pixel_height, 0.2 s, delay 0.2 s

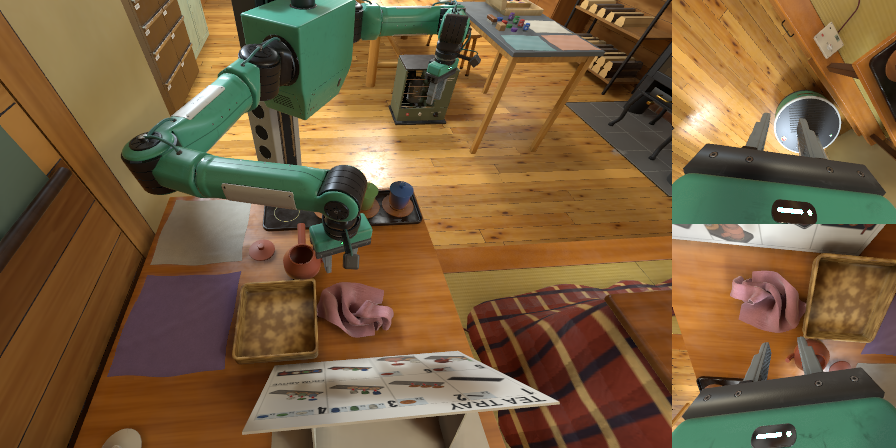R 19 552 359, 0 100 0, -94 0 -33, 40. L 348 506 1005, 0 100 0, -71 0 -70, 40. Base. Camera 725, 2 76 65, 100 -2 0

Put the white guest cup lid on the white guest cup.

R314285168499512500500 L433097220
